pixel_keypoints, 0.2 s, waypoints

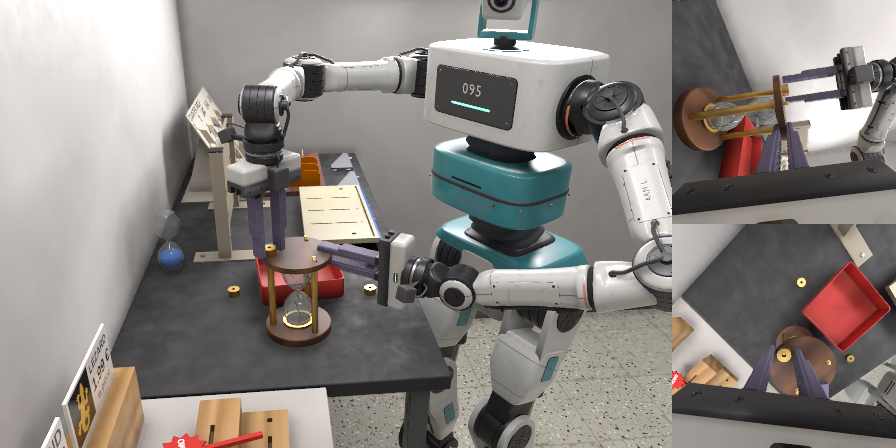R -121 41 1013, 0 91 42, 68 -30 67, 35. L -19 53 1041, -88 -20 44, 0 -91 -42, 10. Base. Camera 645, 0 -91 -42

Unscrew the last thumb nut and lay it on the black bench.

R429440500418536510447529490 L547563500489533501489548498 B500500500
